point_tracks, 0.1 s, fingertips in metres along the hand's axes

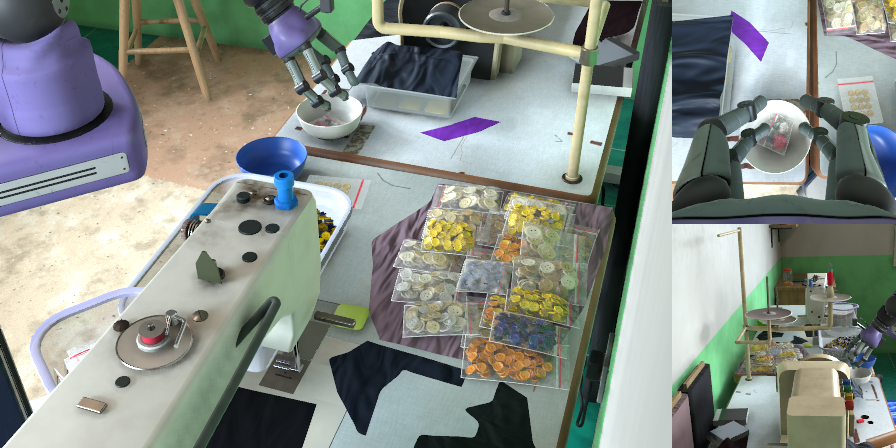R 3 -213 1417, 60 75 28, -32 54 -78, 35, tips 18 -26 147, 18 25 147, -18 26 147, -18 -25 146. Camera 1532, -5 -80 -60
0: (290.9, 28.4, 1.383)
1: (342.3, 82.3, 1.438)
2: (331.4, 97.1, 1.395)
3 thumb: (0.018, -0.026, 0.147)
4 index: (0.018, 0.025, 0.147)
5 middle: (-0.018, 0.026, 0.147)
6 ring: (-0.018, -0.025, 0.146)

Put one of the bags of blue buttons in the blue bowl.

0: (290.5, 20.5, 1.345)
1: (343.1, 77.3, 1.398)
2: (330.6, 92.1, 1.355)
4 index: (0.018, 0.026, 0.147)
